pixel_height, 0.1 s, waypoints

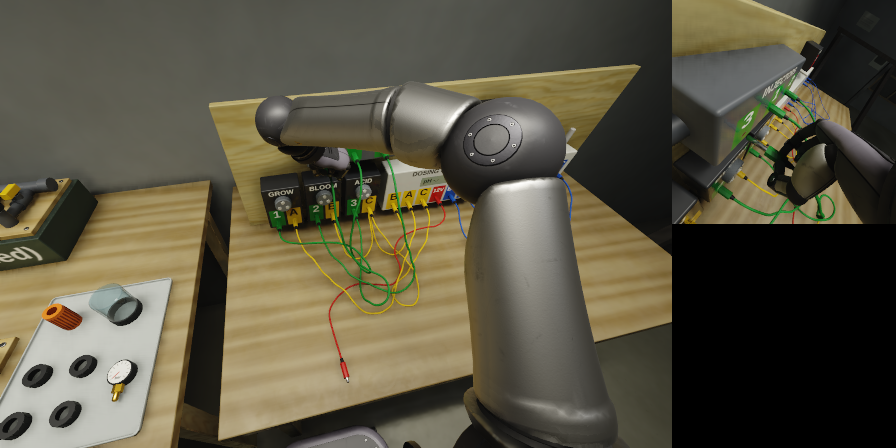R -15 362 470, -13 93 33, 98 7 20, 3, tips 13 28 90, 15 48 92, 5 38 53, -9 37 47. Base. Head -12 48. Camera 603, 0 74 67, 100 0 0

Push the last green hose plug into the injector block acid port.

R328172241500499500497t502511494i503488492m500500499r500500500 B500500500 E503499
